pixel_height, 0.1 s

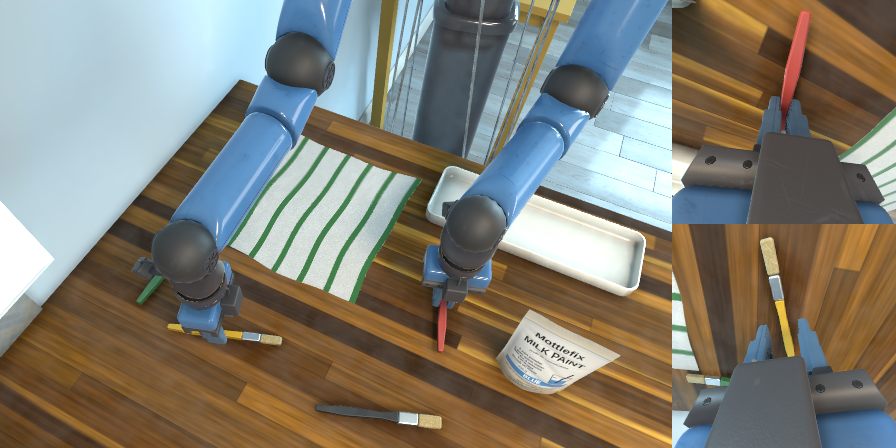R -174 745 303, 0 100 0, -13 0 -99, 34. L 187 773 362, 0 100 0, -99 0 16, 12. Base. Camera 797, 1 84 55, 100 -1 0

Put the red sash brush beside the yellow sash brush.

R222327032500501500500 L444282056500511499488 B500500500
